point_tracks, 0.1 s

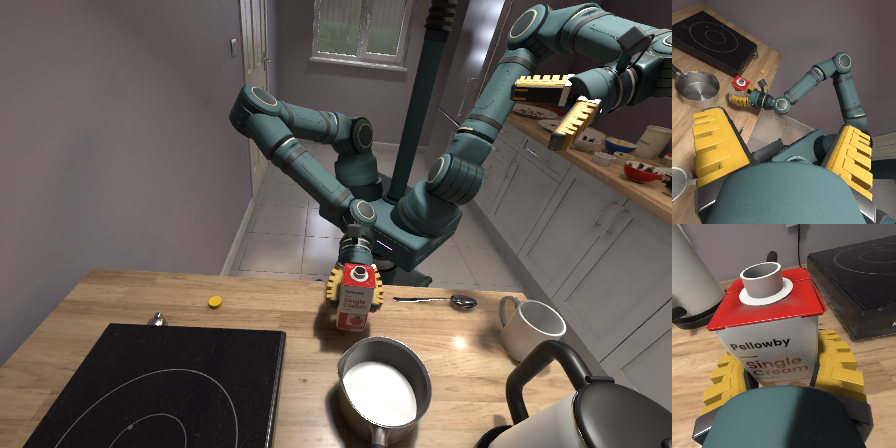R 33 144 552, -7 80 -60, -99 -10 -2, 52. L 305 -170 472, -93 29 21, -13 -82 56, 87. Camera 511, 10 -81 -58
0: (354.8, 246.3, 0.624)
1: (372.3, 303.2, 0.553)
2: (333.3, 299.4, 0.551)
10: (615.0, 85.1, 0.446)
11: (513.1, 95.0, 0.502)
12: (546.4, 137.1, 0.442)

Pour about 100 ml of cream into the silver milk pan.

0: (356.4, 235.3, 0.597)
1: (372.1, 293.4, 0.526)
2: (336.4, 289.6, 0.525)
10: (615.0, 85.0, 0.446)
11: (513.1, 95.0, 0.502)
12: (546.4, 137.0, 0.442)
